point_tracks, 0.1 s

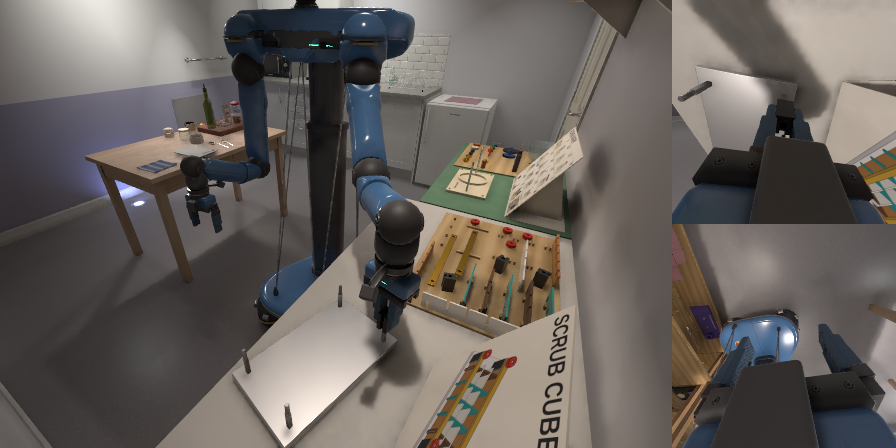R -467 5 1121, -1 85 52, -91 -23 34, 94. L 102 188 626, -1 85 52, 69 38 -62, 23. Base. Camera 1400, 1 -85 -53
0: (198.9, 194.5, 1.058)
1: (218.4, 227.9, 1.101)
2: (194.3, 220.8, 1.140)
10: (391.7, 269.7, 0.563)
11: (394.2, 321.8, 0.612)
12: (377.2, 309.6, 0.639)
base: (0.000, 0.000, 0.000)

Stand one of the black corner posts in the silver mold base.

0: (198.9, 194.6, 1.058)
1: (218.4, 227.9, 1.101)
2: (194.2, 220.8, 1.140)
10: (391.4, 271.7, 0.566)
11: (389.2, 320.2, 0.622)
12: (381.4, 314.5, 0.634)
